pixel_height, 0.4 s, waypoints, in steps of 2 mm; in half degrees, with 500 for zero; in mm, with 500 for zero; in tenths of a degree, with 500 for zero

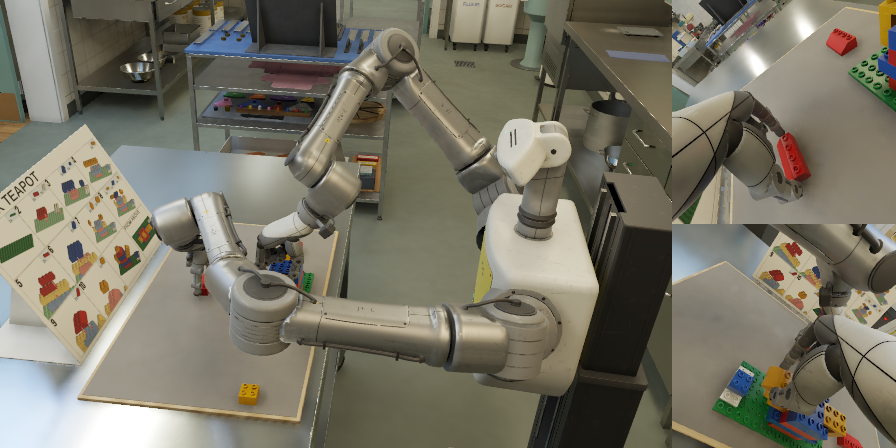R -89 739 1057, 0 100 0, -99 0 12, 14, tips 15 30 134, 16 72 135, 7 48 68, -11 47 60. L -265 825 1170, 0 100 0, -7 0 -100, 45, tips 12 -9 134, 17 -93 135, 7 -47 80, -11 -44 71. Base. Camera 1702, 2 50 87, 100 -3 0

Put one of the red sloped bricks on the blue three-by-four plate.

R278277481499500500486t500519494i503481494m500500500r500500500 L203277439500500500495t501497500i500505500m500500500r500500500 B500500500
